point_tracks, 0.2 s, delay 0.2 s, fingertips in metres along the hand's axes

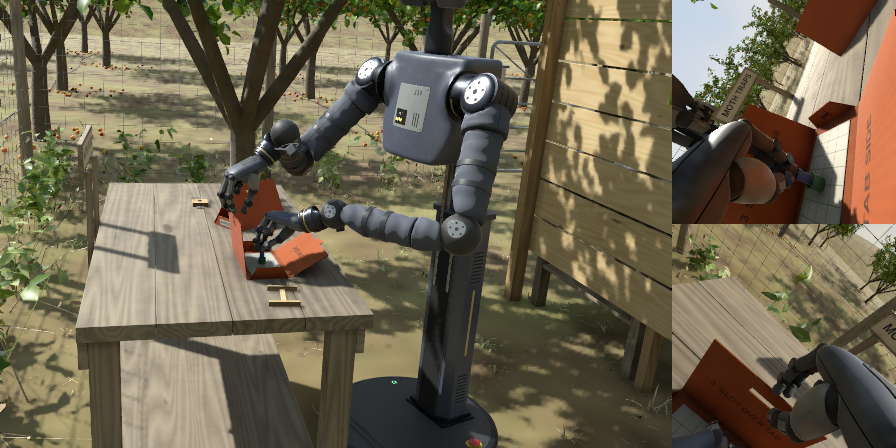R -245 -40 1704, -17 96 23, -88 -4 -48, 16, tips 15 30 125, 23 58 124, 6 64 125, -10 40 66, -21 39 60. L -189 59 1737, -65 75 13, 64 63 -43, 0, tips 15 -46 123, 24 -52 125, 5 -50 125, -11 -43 56, -22 -41 51. Base. Camera 616, 7 -96 -29
0: (243.3, 159.8, 1.676)
1: (243.5, 207.4, 1.713)
2: (229.8, 206.6, 1.695)
3 thumb: (0.015, 0.030, 0.125)
4 index: (0.023, 0.058, 0.124)
5 middle: (0.006, 0.064, 0.125)
6 ring: (-0.010, 0.040, 0.066)
7 little: (-0.021, 0.039, 0.060)
10: (291.0, 210.6, 1.722)
11: (263.0, 248.7, 1.732)
12: (258.3, 243.6, 1.741)
13 thumb: (0.015, -0.046, 0.123)
14 index: (0.024, -0.052, 0.125)
15 middle: (0.005, -0.050, 0.125)
16 ring: (-0.011, -0.043, 0.056)
17 little: (-0.022, -0.041, 0.051)
base: (0.000, 0.000, 0.000)

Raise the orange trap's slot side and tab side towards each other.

0: (250.1, 161.4, 1.682)
1: (249.4, 208.8, 1.718)
2: (235.4, 207.8, 1.700)
3 thumb: (0.015, 0.029, 0.125)
4 index: (0.024, 0.060, 0.125)
6 ring: (-0.010, 0.041, 0.066)
10: (290.5, 213.1, 1.723)
11: (263.0, 251.6, 1.733)
12: (258.1, 246.4, 1.742)
13 thumb: (0.017, -0.060, 0.118)
14 index: (0.022, -0.045, 0.123)
15 middle: (0.005, -0.042, 0.121)
17 little: (-0.021, -0.041, 0.051)
